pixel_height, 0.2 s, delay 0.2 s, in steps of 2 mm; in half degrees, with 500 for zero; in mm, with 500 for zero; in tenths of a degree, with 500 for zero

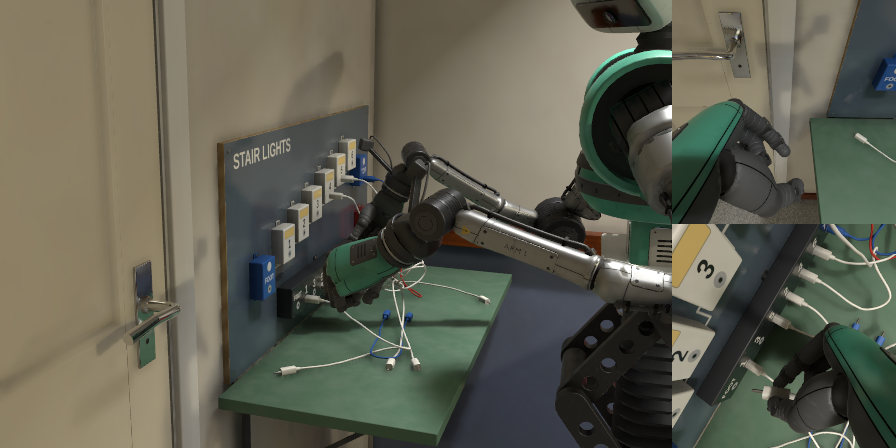R 27 407 1526, -61 64 -46, 2 60 80, 2, tips 14 34 125, 16 56 126, 6 45 63, -10 43 56, -22 42 51. L 26 358 1079, 2 81 59, 100 -1 -2, 14, tips 15 -26 124, 15 -67 126, 7 -43 74, -10 -40 66, -21 -39 60. Base. Camera 1389, 0 23 97, 100 -1 0

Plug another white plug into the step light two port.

R330234504475531504498t502508498i501491497m500500501r500500501l501499501 L352295515500500500499t500500500i500500500m500500500r500499500l501500499 B500500500
